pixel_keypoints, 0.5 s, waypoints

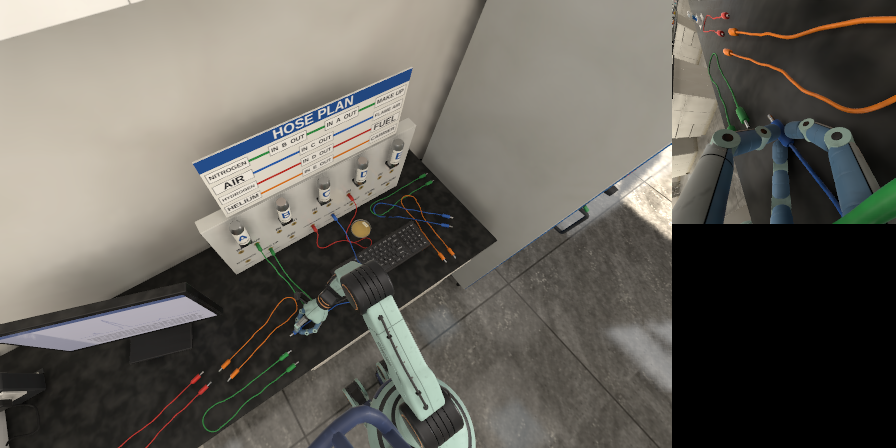R -139 396 1151, -60 72 34, 49 0 87, 10, tips 0 -13 144, 13 2 143, -13 2 143. Base. Camera 1216, 1 -46 -89

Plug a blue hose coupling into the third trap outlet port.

R480622473460653479463651471t500505498i490500497m510500496 B500500500
